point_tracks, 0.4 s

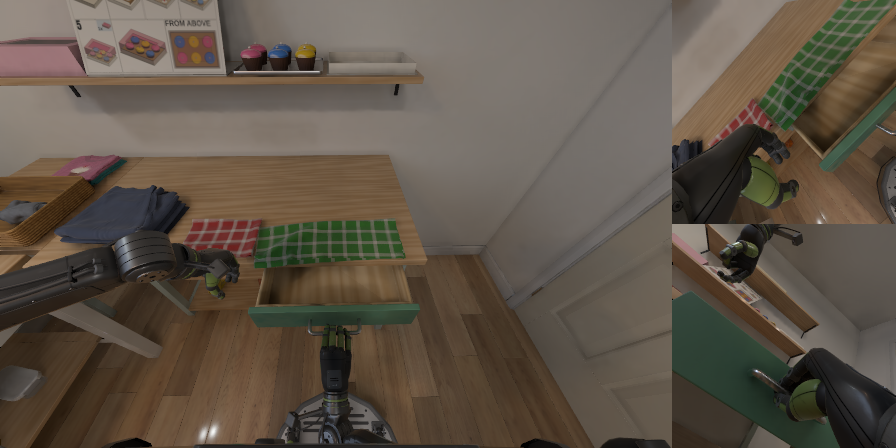R -19 296 627, -1 -47 88, -3 -88 -47, 0, tips 16 40 124, 20 51 126, 4 46 123, -13 49 122, -28 54 109. L -264 150 540, -3 81 59, -17 57 -80, 32, tips 15 -24 125, 21 -71 126, 4 -71 125, -9 -33 67, -20 -34 63. Base. Head 0 46. Camera 1430, 0 -70 -72
0: (327.5, 374.8, 0.521)
1: (328.5, 331.2, 0.631)
2: (328.2, 326.5, 0.622)
3: (0.016, 0.040, 0.124)
4: (0.020, 0.051, 0.126)
5: (0.004, 0.046, 0.123)
6: (-0.013, 0.049, 0.122)
7: (-0.028, 0.054, 0.109)
10: (210.9, 248.0, 0.470)
11: (219.2, 294.0, 0.519)
12: (231.2, 276.9, 0.561)
13: (0.015, -0.024, 0.125)
14: (0.021, -0.071, 0.126)
15: (0.004, -0.071, 0.125)
16: (-0.009, -0.033, 0.067)
17: (-0.020, -0.034, 0.063)
base: (0.000, 0.000, 0.000)
head: (0.001, 0.799)

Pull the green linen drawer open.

0: (327.5, 377.1, 0.518)
1: (328.4, 332.8, 0.628)
2: (328.1, 328.2, 0.619)
3: (0.018, 0.060, 0.116)
4: (0.020, 0.037, 0.120)
5: (0.005, 0.044, 0.122)
6: (-0.012, 0.046, 0.120)
7: (-0.028, 0.049, 0.107)
10: (210.6, 248.4, 0.469)
11: (219.0, 294.3, 0.518)
12: (231.0, 277.2, 0.560)
13: (0.015, -0.025, 0.125)
14: (0.021, -0.072, 0.126)
15: (0.004, -0.071, 0.126)
16: (-0.010, -0.033, 0.067)
17: (-0.018, -0.034, 0.062)
base: (-0.018, -0.001, 0.000)
